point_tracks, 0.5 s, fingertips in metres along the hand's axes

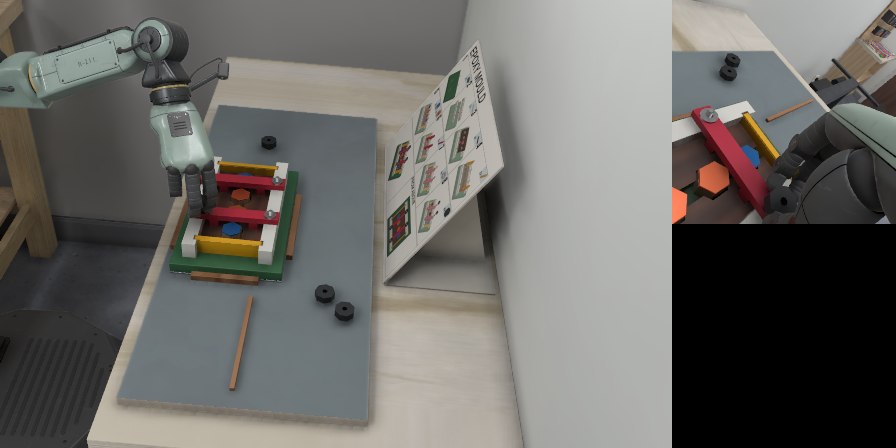R -233 -42 1269, -6 77 64, 34 61 -71, 21, tips 18 34 148, 32 73 150, 6 75 149, -13 51 67. Base. Camera 892, 7 -77 -64
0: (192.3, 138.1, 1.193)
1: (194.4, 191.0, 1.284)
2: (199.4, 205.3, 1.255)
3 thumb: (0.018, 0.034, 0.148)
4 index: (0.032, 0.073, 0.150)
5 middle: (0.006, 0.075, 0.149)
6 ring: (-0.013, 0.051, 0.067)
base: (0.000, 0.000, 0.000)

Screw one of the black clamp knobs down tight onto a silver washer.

0: (191.9, 137.4, 1.193)
1: (197.6, 192.9, 1.279)
2: (194.7, 202.3, 1.259)
3 thumb: (0.024, 0.075, 0.132)
4 index: (0.027, 0.051, 0.141)
5 middle: (0.006, 0.054, 0.139)
